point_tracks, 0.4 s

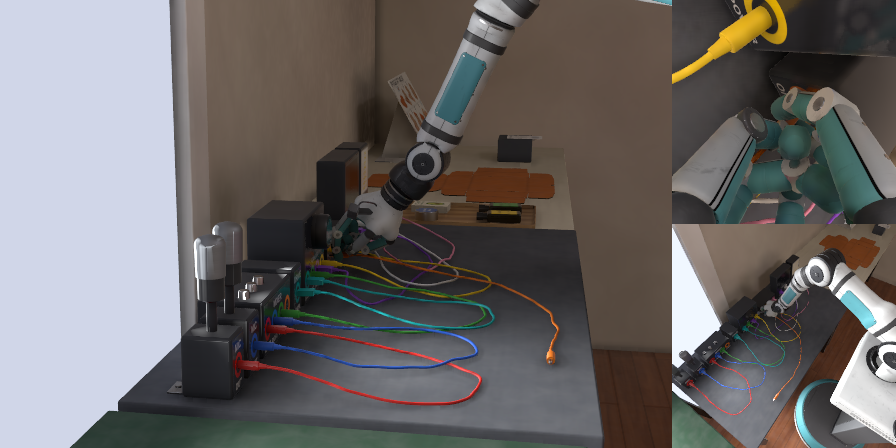R 12 59 1976, -61 69 40, 11 -42 90, 14, tips 0 14 124, 5 -10 143, 2 12 144, 15 -11 102, 22 8 79. Base. Camera 519, 0 -98 -21
0: (381.4, 210.0, 1.928)
1: (340.7, 258.5, 1.960)
2: (342.6, 250.3, 1.991)
3: (0.000, 0.014, 0.124)
4: (0.005, -0.010, 0.143)
5: (0.002, 0.012, 0.144)
6: (0.015, -0.011, 0.102)
7: (0.022, 0.008, 0.079)
base: (0.000, 0.000, 0.000)

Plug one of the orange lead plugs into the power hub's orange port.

0: (379.4, 209.3, 1.928)
1: (338.6, 258.4, 1.958)
2: (340.8, 249.0, 1.994)
3: (0.000, 0.028, 0.102)
4: (0.000, 0.004, 0.137)
5: (0.003, -0.005, 0.135)
6: (0.012, -0.017, 0.093)
7: (0.020, 0.007, 0.094)
